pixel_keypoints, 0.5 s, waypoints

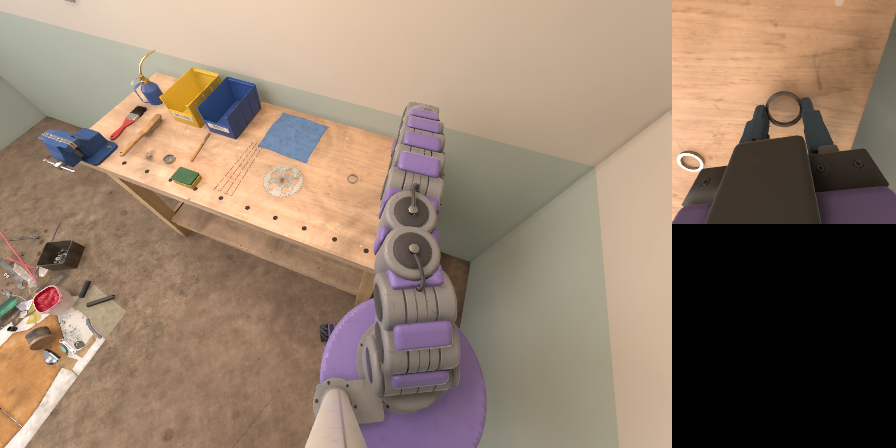R 258 -241 1066, 2 34 94, 99 14 -7, 42. Base. Head -6 62. Camera 862, 0 -47 -88

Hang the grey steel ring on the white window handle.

R576364373556394383569397391
